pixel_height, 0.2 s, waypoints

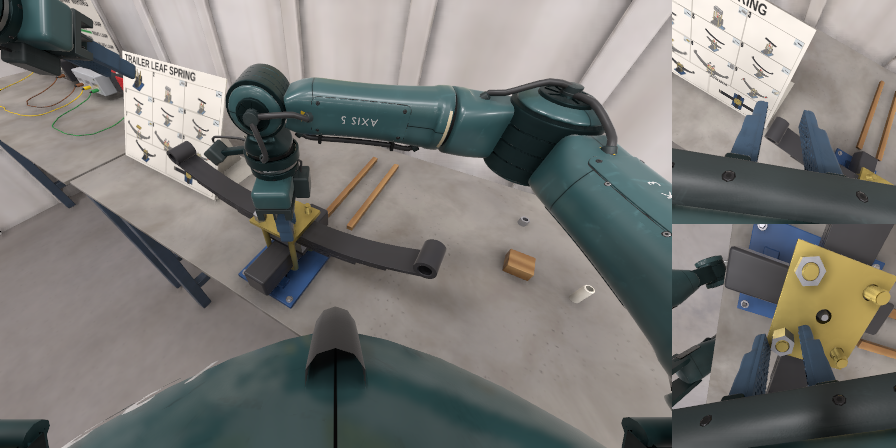R -82 331 293, 0 100 0, 0 0 100, 29. L -335 132 435, 14 66 74, 98 0 -18, 32. Base. Head 0 48. Camera 483, 0 74 67, 100 0 0

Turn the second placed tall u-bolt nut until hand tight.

R287225152500441500500 B500500500 E500499
